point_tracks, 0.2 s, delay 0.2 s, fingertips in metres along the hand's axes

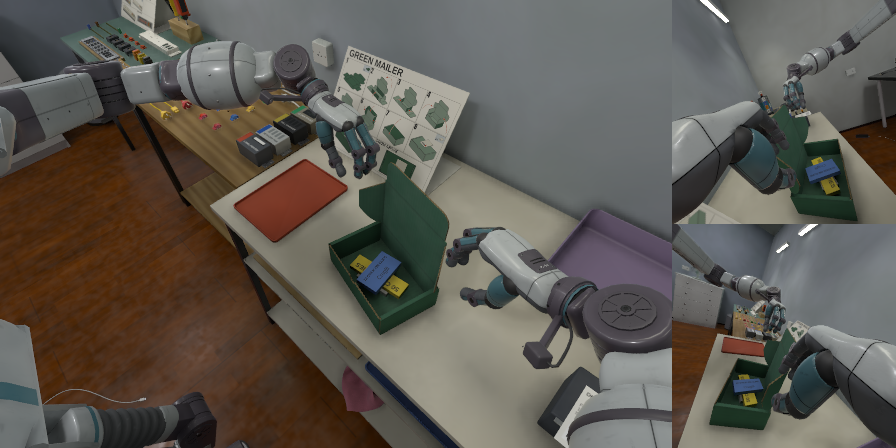R 213 86 634, -28 33 90, -22 -94 27, 36, tips 22 29 153, 30 86 155, 6 86 155. L 31 -120 825, 24 90 37, -70 -10 71, 36, tips 22 -30 153, 30 -86 155, 5 -87 154. Base. Camera 778, -7 -65 -75
0: (513.1, 256.6, 0.526)
1: (468.2, 291.1, 0.626)
2: (457.6, 258.3, 0.642)
3 thumb: (0.022, 0.029, 0.153)
4 index: (0.030, 0.086, 0.155)
5 middle: (0.006, 0.086, 0.155)
10: (335.8, 112.1, 0.781)
11: (340.0, 167.7, 0.845)
12: (358.8, 167.6, 0.806)
13 thumb: (0.022, -0.030, 0.153)
14 index: (0.030, -0.086, 0.155)
15 middle: (0.005, -0.087, 0.154)
base: (0.000, 0.000, 0.000)

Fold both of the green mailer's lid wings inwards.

0: (547.0, 244.6, 0.549)
1: (481.4, 284.4, 0.627)
2: (478.1, 254.6, 0.654)
3 thumb: (0.022, 0.030, 0.153)
4 index: (0.030, 0.085, 0.155)
5 middle: (0.005, 0.086, 0.155)
10: (359.1, 103.7, 0.815)
11: (351.1, 160.3, 0.847)
12: (367.5, 160.4, 0.833)
13 thumb: (0.022, -0.039, 0.151)
14 index: (0.030, -0.081, 0.153)
15 middle: (0.005, -0.084, 0.154)
base: (0.001, 0.000, 0.000)
